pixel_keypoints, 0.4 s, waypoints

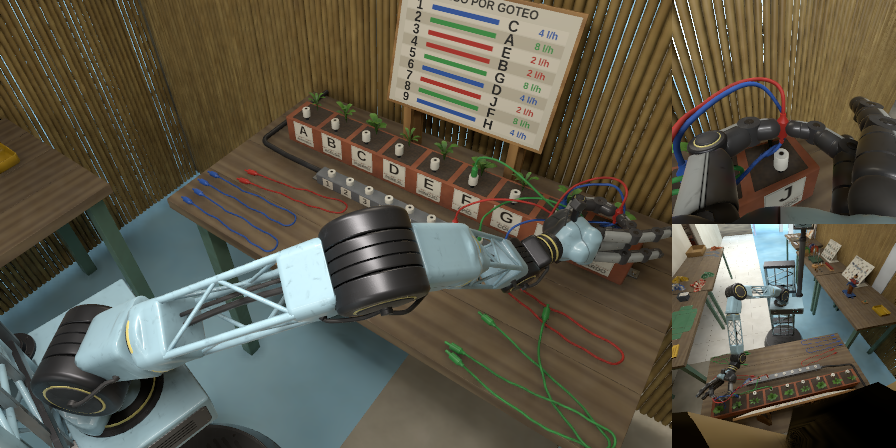R 582 -20 1057, 90 -36 26, 44 63 -64, 5, tips 0 -17 157, 30 94 176, 0 12 159, -30 96 176. Base. Camera 953, -6 -69 -72

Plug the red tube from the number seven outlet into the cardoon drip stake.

R734518503777482501783490505t500514492i500502499m500476485r500500499 B500500500
